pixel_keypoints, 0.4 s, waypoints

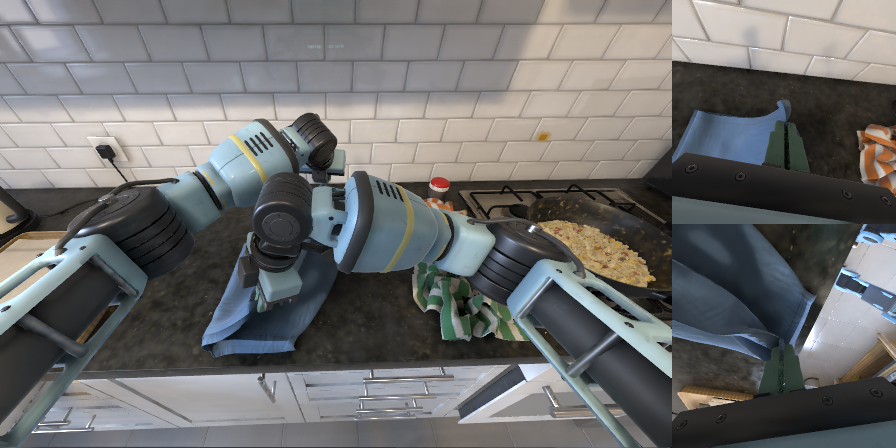R -127 135 427, -31 74 60, 47 67 -58, 4. L -27 -132 670, 8 13 99, 99 8 -9, 3. Base. Head 0 42. Camera 1412, 0 -74 -67

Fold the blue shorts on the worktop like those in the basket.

R458564542435624512438637518 L492417541501438534496437534 B500500500
